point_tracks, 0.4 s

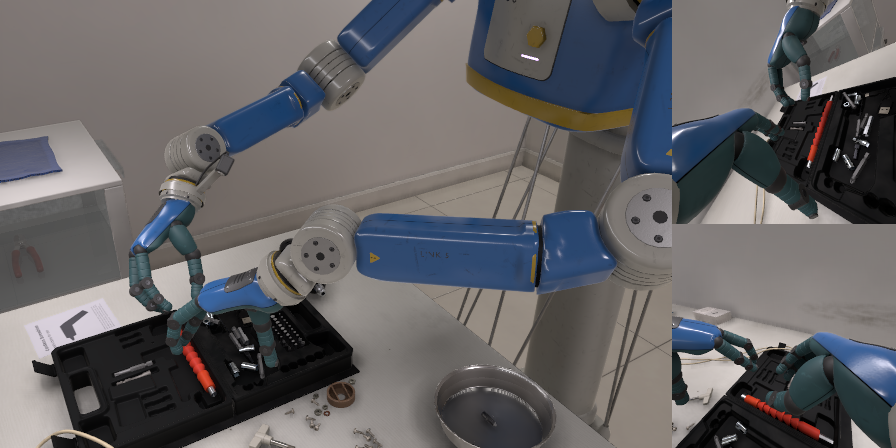R -213 100 846, 38 92 -8, -81 29 -51, 30, tips 15 24 124, 21 69 125, 4 69 125. L -140 159 790, -16 85 50, 98 20 -2, 96, tips 15 12 123, 21 -104 125, 4 -106 125. Base. Camera 620, 0 -88 -48
0: (147.0, 215.5, 0.857)
1: (195.6, 290.1, 0.859)
2: (161.4, 302.9, 0.834)
3: (0.015, 0.024, 0.124)
4: (0.021, 0.069, 0.125)
5: (0.004, 0.069, 0.125)
10: (232.4, 271.3, 0.730)
11: (269.5, 357.5, 0.789)
12: (180.3, 339.1, 0.791)
13: (0.015, 0.012, 0.123)
14: (0.021, -0.104, 0.125)
15: (0.004, -0.106, 0.125)
base: (0.000, 0.000, 0.000)

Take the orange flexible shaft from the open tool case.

0: (147.2, 215.3, 0.858)
1: (195.5, 289.9, 0.860)
2: (161.4, 302.6, 0.835)
4: (0.021, 0.070, 0.125)
5: (0.004, 0.070, 0.125)
10: (175.9, 286.0, 0.737)
11: (215.2, 371.3, 0.795)
12: (128.2, 349.8, 0.800)
13: (0.015, 0.011, 0.123)
14: (0.021, -0.106, 0.125)
15: (0.004, -0.105, 0.125)
